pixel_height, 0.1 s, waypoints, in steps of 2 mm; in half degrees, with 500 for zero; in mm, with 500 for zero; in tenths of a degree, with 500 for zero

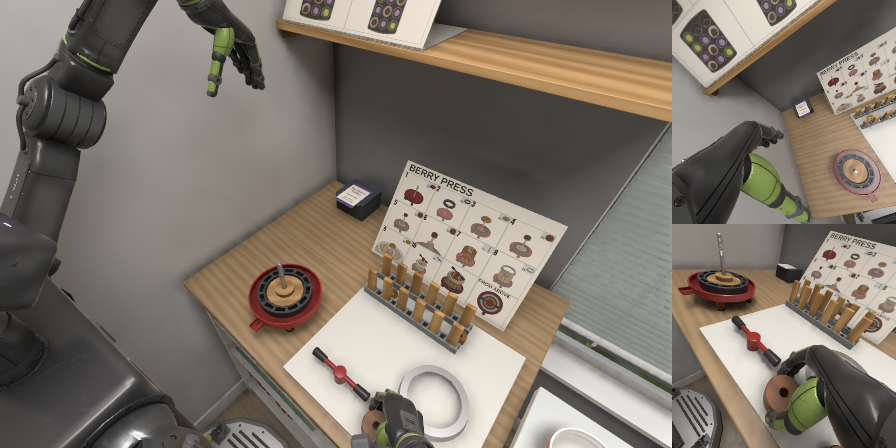R 61 748 206, -36 93 10, 26 0 97, 50, tips 15 10 125, 24 74 125, 6 77 125, -9 40 59, -21 40 53. L -186 231 615, -10 97 -20, -49 -23 -84, 96, tips 15 12 123, 21 -106 124, 4 -106 125, -13 -107 122, -28 -104 102. Base. Camera 1651, -2 69 72, 100 2 0

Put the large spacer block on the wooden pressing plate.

R369401481499500500485t501518498i499491498m500490498r499501498l500501498 L236085710500501500500 B500500500
